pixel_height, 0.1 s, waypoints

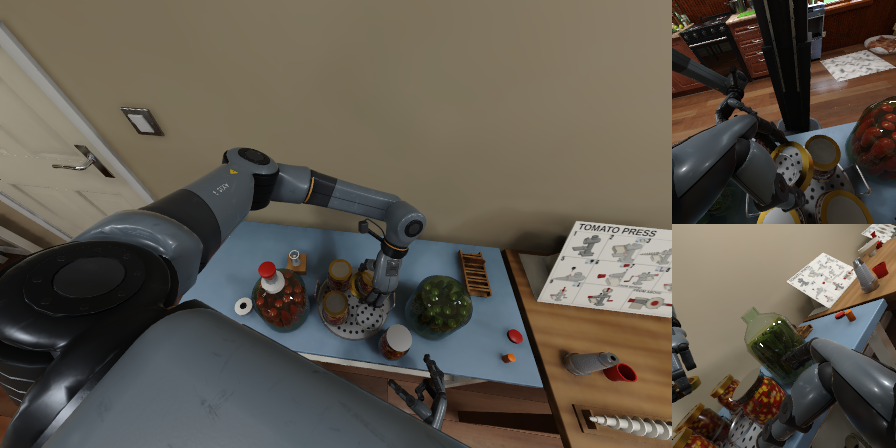R 196 735 70, -45 21 87, 89 0 46, 96, tips 17 -11 122, 29 103 125, 6 105 125, -13 40 67. L 78 629 268, -38 91 19, -8 -24 97, 65, tips 18 -7 124, 27 -89 125, 6 -89 125, -14 -43 56. Base. Head 25 53. Camera 833, 0 80 60, 100 0 0

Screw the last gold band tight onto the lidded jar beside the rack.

R410371098t500500500i500502500m500500500r500500500 L386310191496467473486t504462493i499520499m500520496r500500500 B500500500 E499500
